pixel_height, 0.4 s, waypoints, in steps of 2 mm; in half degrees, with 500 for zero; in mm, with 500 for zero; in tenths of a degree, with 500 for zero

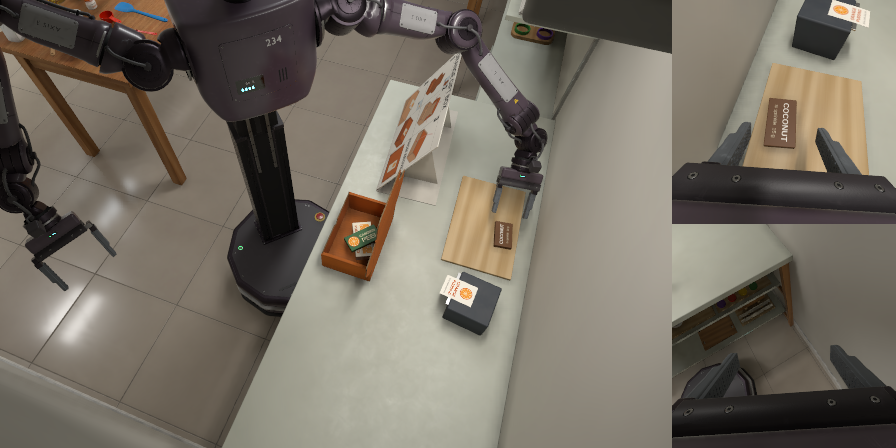R -571 930 451, 44 79 -42, -74 5 -67, 110. L 492 1114 715, -18 72 -67, -97 -3 22, 78. Base. Camera 1996, -1 86 52, 100 1 0

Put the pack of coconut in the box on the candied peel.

R086267533500500500500 L510210439499499497500 B500500500
